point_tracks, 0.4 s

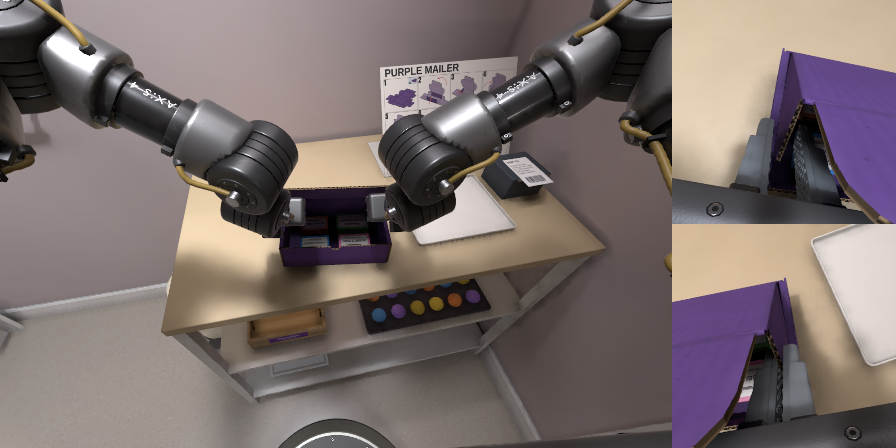R 109 -28 606, -3 3 100, 100 -7 3, 2. L -113 -16 598, -3 5 100, 100 0 3, 18. Base. Head -4 49. Camera 1409, 0 -66 -75
0: (401.3, 204.3, 0.486)
1: (381.2, 210.0, 0.605)
2: (391.5, 209.3, 0.606)
10: (269.4, 210.3, 0.479)
11: (290.1, 215.4, 0.599)
12: (271.8, 215.4, 0.598)
base: (0.000, 0.000, 0.000)
head: (-0.065, 0.849)

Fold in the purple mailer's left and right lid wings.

0: (400.9, 204.0, 0.488)
1: (381.8, 210.9, 0.608)
2: (391.2, 210.2, 0.609)
10: (264.4, 228.8, 0.450)
11: (288.0, 230.5, 0.570)
12: (267.2, 230.5, 0.569)
